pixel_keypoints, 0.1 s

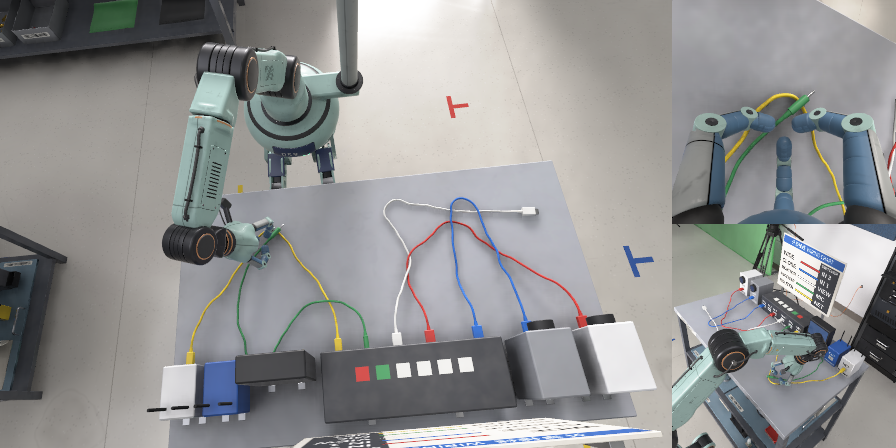R -173 41 1000, 39 2 92, 90 17 -39, 21, tips 0 -19 132, 16 9 132, -16 9 132. Base. Camera 948, -7 -39 -92

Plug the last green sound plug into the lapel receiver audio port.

R400524503424519501436523503t500500500i499500500m500500500 B500500500
